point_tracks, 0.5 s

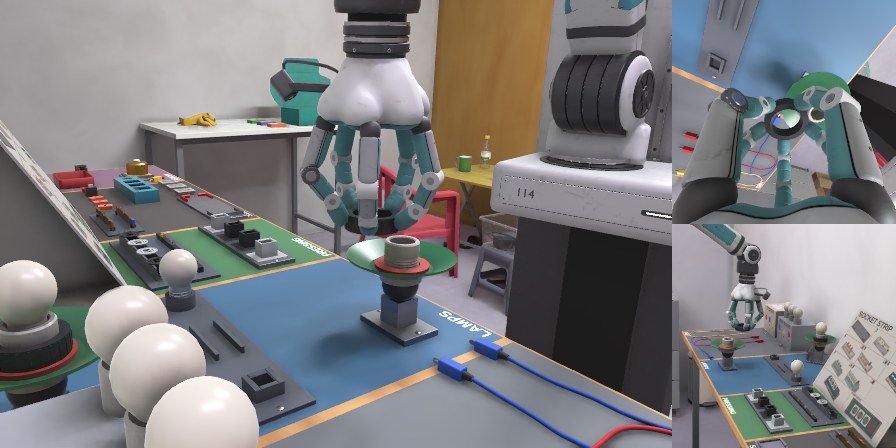R 35 -13 535, -1 93 36, 98 -6 18, 49, tips 0 -30 146, 32 -11 146, 21 28 146, -19 26 146, -28 -9 146. Camera 289, 2 -96 -28
0: (373.7, 87.5, 0.492)
1: (336.1, 211.8, 0.529)
2: (402.7, 208.0, 0.541)
3: (0.000, -0.030, 0.146)
4: (0.032, -0.011, 0.146)
5: (0.021, 0.028, 0.146)
6: (-0.019, 0.026, 0.146)
7: (-0.028, -0.009, 0.146)

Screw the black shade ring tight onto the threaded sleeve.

0: (411.6, 102.9, 0.540)
1: (380.8, 216.6, 0.573)
2: (422.9, 210.4, 0.596)
3: (0.000, -0.010, 0.136)
4: (0.005, -0.001, 0.132)
5: (0.002, 0.005, 0.131)
6: (-0.003, 0.004, 0.132)
7: (-0.002, -0.001, 0.131)
